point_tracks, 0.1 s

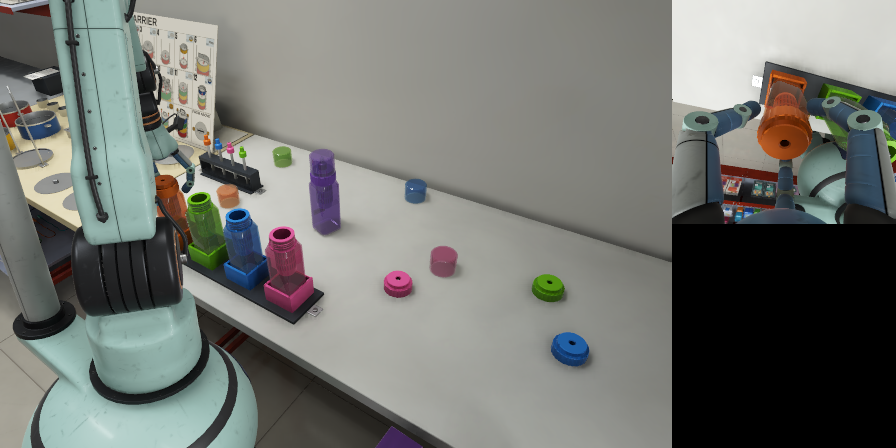R -363 -72 1024, 4 81 59, 62 44 -65, 61, tips 0 -38 145, 35 17 145, -32 22 145. Base. Camera 671, -5 -81 -59
0: (149.9, 138.1, 0.953)
1: (157.9, 181.8, 1.050)
2: (172.7, 196.9, 0.997)
3: (0.000, -0.038, 0.145)
4: (0.035, 0.017, 0.145)
5: (-0.032, 0.022, 0.145)
base: (0.000, 0.000, 0.000)

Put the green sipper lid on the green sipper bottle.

0: (149.8, 138.1, 0.953)
1: (156.5, 180.6, 1.054)
2: (174.1, 198.3, 0.993)
3: (0.000, -0.046, 0.146)
4: (0.040, 0.023, 0.146)
5: (-0.039, 0.024, 0.146)
